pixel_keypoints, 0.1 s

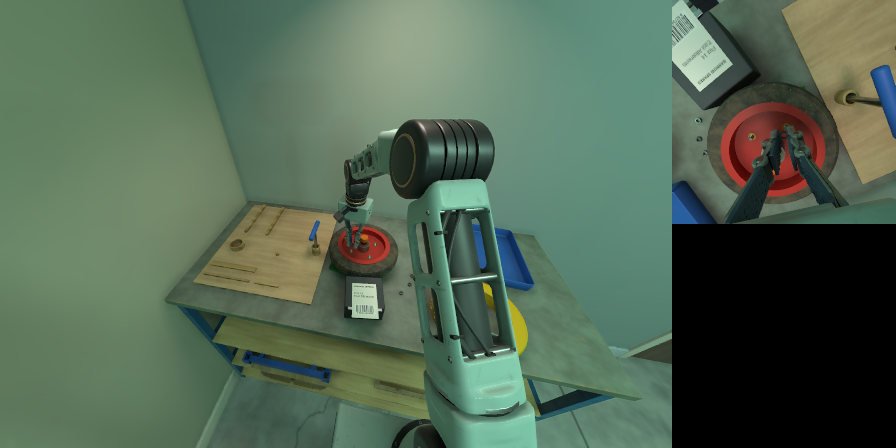R 60 63 799, 0 75 67, -91 -28 31, 12. Base. Camera 1593, 0 -76 -65

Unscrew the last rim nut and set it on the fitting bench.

R527491460526533462522529464 B500500500
